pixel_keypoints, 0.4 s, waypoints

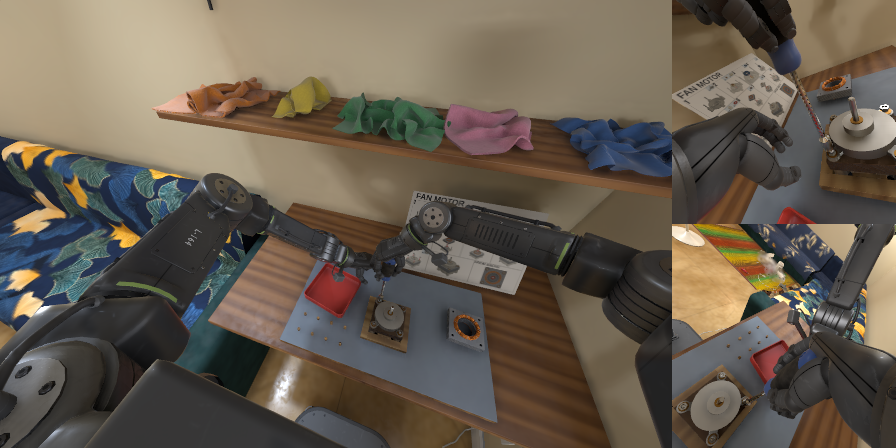R 133 127 584, 7 77 63, -99 -3 15, 19, tips 12 22 104, 20 52 105, 5 56 105, -8 36 46, -18 35 43. L 111 174 706, 28 78 55, -93 37 -5, 26, tips 12 -20 104, 20 -59 106, 5 -58 105, -8 -34 55, -18 -33 50. Base. Camera 752, 0 -70 -71

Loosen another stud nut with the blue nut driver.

R558520498551576490545565508t500510498i499499500m500494498r500499500l500500500 L526540500526586500542575501t500500500i500500499m500500500r500500499l500500499 B500500500
